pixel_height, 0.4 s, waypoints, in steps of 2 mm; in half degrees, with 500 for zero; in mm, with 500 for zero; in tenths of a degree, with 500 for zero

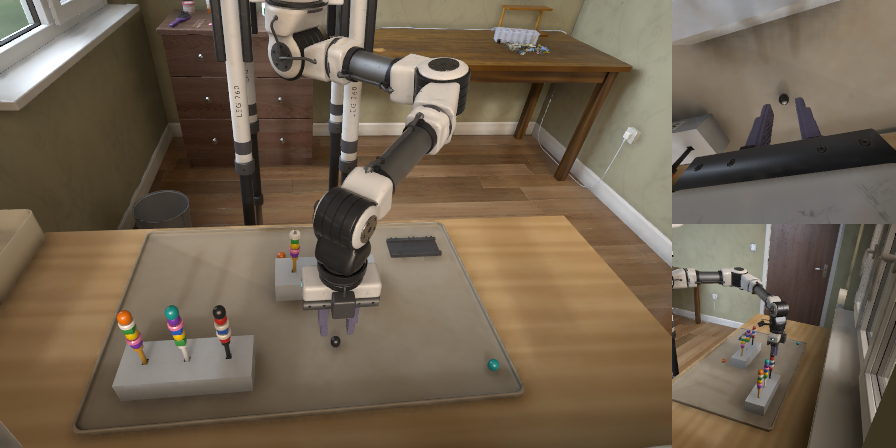R 28 534 391, 0 100 0, 99 0 11, 32. Base. Camera 1366, 3 63 77, 100 -5 0

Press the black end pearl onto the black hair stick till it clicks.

R336330410500500500500 B500500500
